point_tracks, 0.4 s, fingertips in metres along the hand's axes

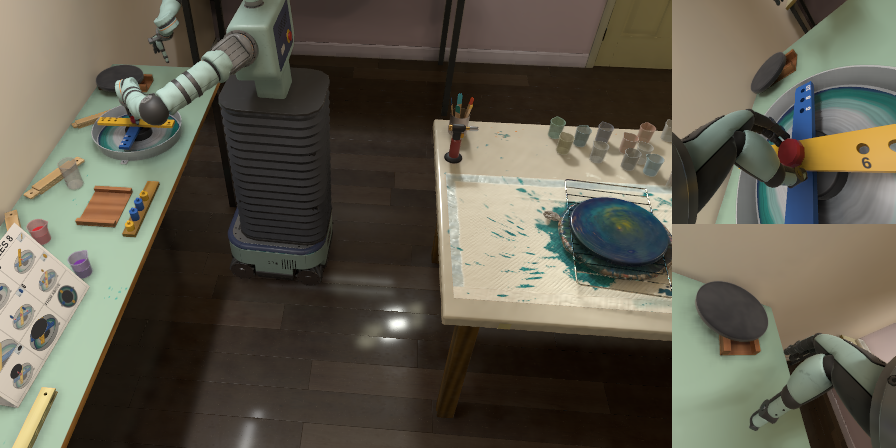R -706 -682 2398, 0 71 70, -60 -56 57, 81, tips 13 -10 103, 18 89 104, 3 90 105. L -761 -401 2239, 0 72 70, 53 59 -61, 43, tips 13 -11 104, 18 -67 105, 3 -67 105. Base. Camera 1376, 0 -71 -71
0: (154.5, 26.7, 2.313)
1: (166.3, 59.7, 2.369)
2: (155.5, 49.8, 2.426)
3 thumb: (0.013, -0.010, 0.103)
4 index: (0.018, 0.089, 0.104)
5 middle: (0.003, 0.090, 0.105)
10: (125.9, 89.3, 2.155)
11: (136.5, 121.1, 2.220)
12: (131.2, 113.1, 2.258)
13 thumb: (0.013, -0.011, 0.104)
14 index: (0.018, -0.067, 0.105)
15 middle: (0.003, -0.067, 0.105)
base: (0.000, 0.000, 0.000)

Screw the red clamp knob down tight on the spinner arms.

0: (154.5, 26.8, 2.313)
1: (166.3, 59.7, 2.369)
2: (155.5, 49.8, 2.426)
10: (126.0, 89.4, 2.155)
11: (141.8, 117.8, 2.236)
12: (126.0, 116.1, 2.244)
15 middle: (0.003, -0.066, 0.105)
